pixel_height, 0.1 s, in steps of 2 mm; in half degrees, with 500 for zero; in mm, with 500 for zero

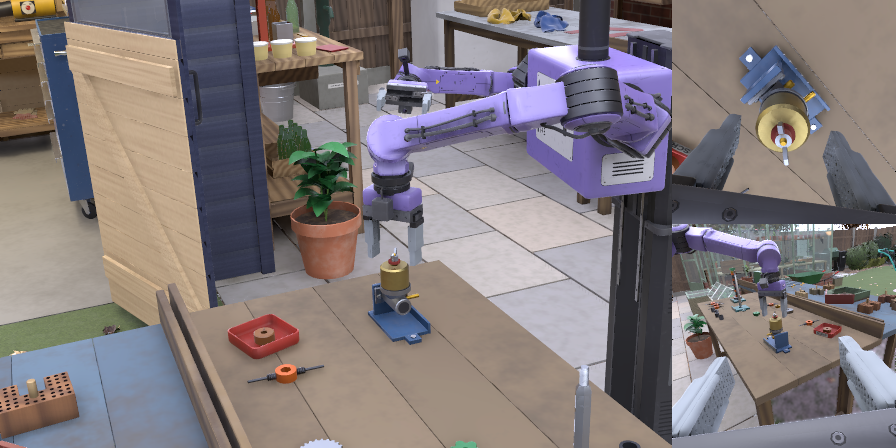R 123 483 1985, -19 7 -98, -98 -11 18, 94. L 66 619 1441, 0 100 0, 84 0 -54, 75. Camera 1543, -2 36 93, 100 6 0

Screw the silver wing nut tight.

R401105530 L394238475499500502519
